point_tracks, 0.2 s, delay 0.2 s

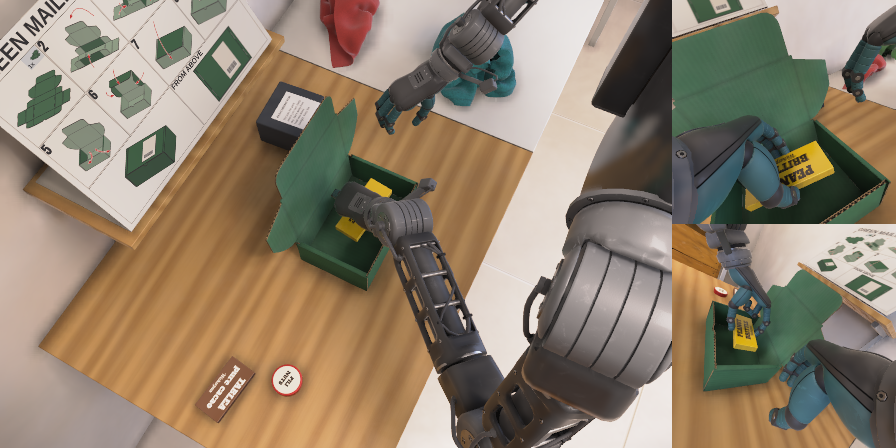R 135 -200 1195, -10 45 89, -94 26 -23, 41, tips 15 19 124, 21 75 125, 4 75 125, -13 76 122. L 54 -32 1164, 14 18 97, 84 50 -21, 46, tips 15 -16 124, 23 -76 125, 6 -77 125, -10 -43 56. Base. Camera 1138, -4 -42 -91
0: (415.6, 83.3, 1.089)
1: (416.6, 119.4, 1.202)
2: (388.6, 126.3, 1.188)
3: (0.015, 0.019, 0.124)
4: (0.021, 0.075, 0.125)
5: (0.004, 0.075, 0.125)
6: (-0.013, 0.076, 0.122)
10: (356.6, 192.3, 1.047)
11: (377.4, 214.9, 1.157)
12: (348.7, 198.2, 1.171)
13: (0.015, -0.016, 0.124)
14: (0.023, -0.076, 0.125)
15: (0.006, -0.077, 0.125)
16: (-0.010, -0.043, 0.056)
base: (0.000, 0.000, 0.000)

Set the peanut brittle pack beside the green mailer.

5: (0.004, 0.076, 0.125)
10: (353.6, 203.1, 1.096)
11: (371.7, 222.1, 1.207)
12: (350.2, 210.0, 1.218)
13: (0.015, -0.027, 0.123)
14: (0.023, -0.069, 0.124)
15: (0.006, -0.073, 0.125)
